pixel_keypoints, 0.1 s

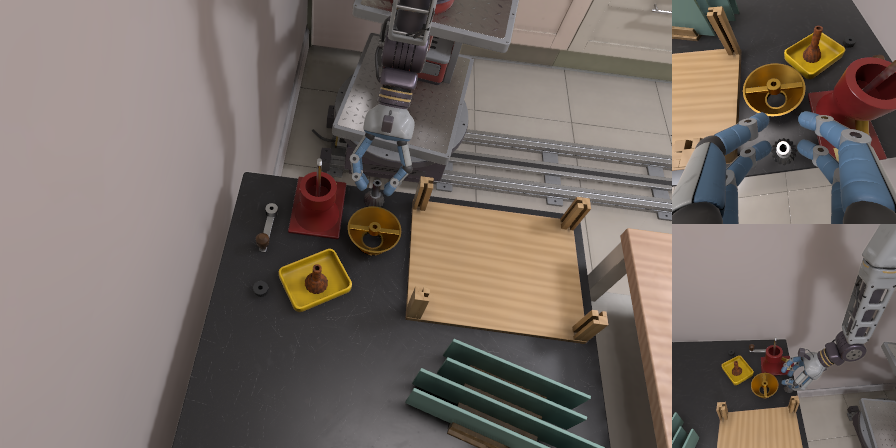R 78 -77 1060, -19 94 28, -97 -21 7, 32, tips 18 -24 147, 18 24 147, -18 24 147, -18 -23 146. Base. Camera 929, 6 -52 -85

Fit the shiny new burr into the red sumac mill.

R552349504553446504524436504t500499500m500500500r500500500
